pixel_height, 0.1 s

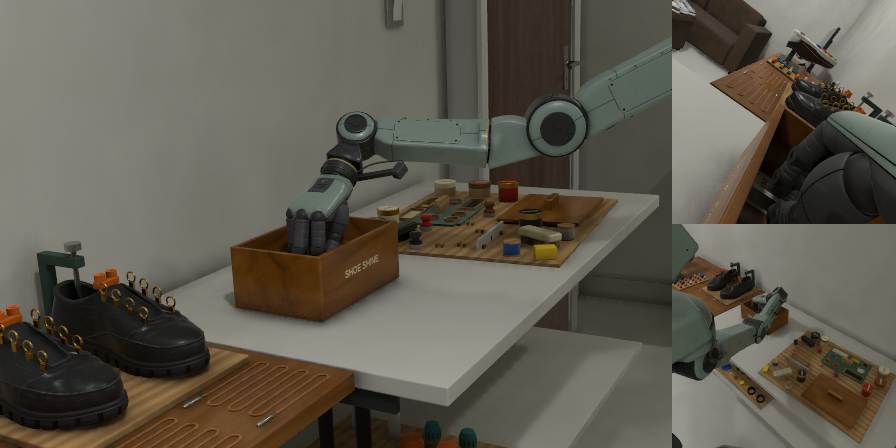R -48 426 1405, -10 98 -19, -54 -21 -81, 0, tips 20 48 149, 30 65 150, 8 66 149, -13 52 67. Base. Camera 481, -1 24 97, 100 5 0

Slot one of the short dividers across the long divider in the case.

R320270054500500500501t504528488i497484493m500489495r500500500
